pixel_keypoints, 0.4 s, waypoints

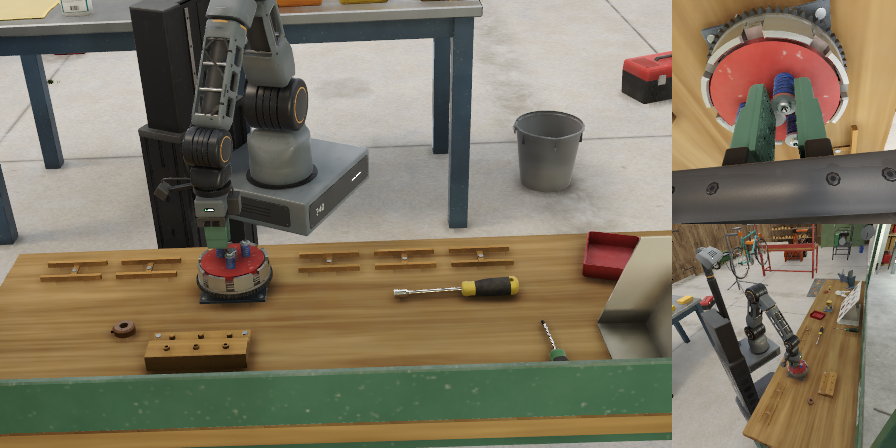R -222 27 1684, 4 87 48, 4 -49 87, 19. Base. Camera 1740, -4 -87 -49

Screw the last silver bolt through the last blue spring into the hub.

R376435500378523507387517493 B500500500
